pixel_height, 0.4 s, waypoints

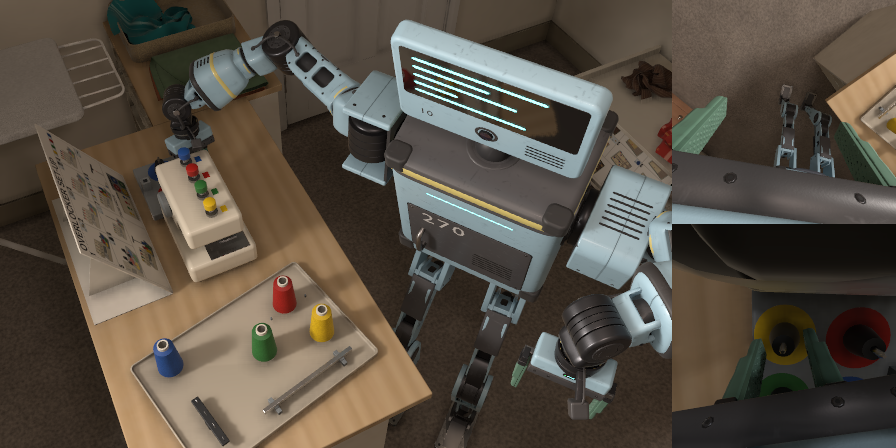R -342 1357 1226, 14 98 -17, -75 -1 -66, 39. L 352 1024 459, -1 100 0, -90 -1 43, 110. Base. Camera 1430, 1 79 61, 100 -1 0

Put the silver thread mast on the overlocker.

R193129230498486498498 L553393406 B500500500
